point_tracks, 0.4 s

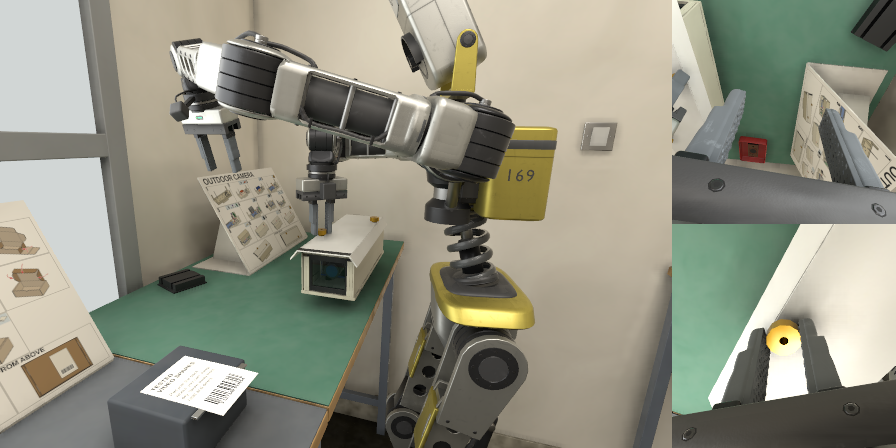R -34 12 834, -1 97 23, 90 -9 43, 25. L -240 -125 750, 12 86 49, -89 -12 43, 60. Base. Camera 368, 2 -97 -23
0: (320.8, 177.1, 0.806)
1: (311.7, 228.8, 0.824)
2: (329.1, 227.1, 0.844)
10: (205.2, 106.6, 0.691)
11: (208.4, 163.6, 0.767)
12: (236.8, 165.2, 0.733)
base: (0.000, 0.000, 0.000)

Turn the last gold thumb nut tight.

0: (320.4, 176.7, 0.806)
1: (312.9, 228.2, 0.826)
2: (327.2, 226.9, 0.840)
10: (205.1, 106.4, 0.691)
11: (208.3, 163.4, 0.767)
12: (236.7, 165.1, 0.733)
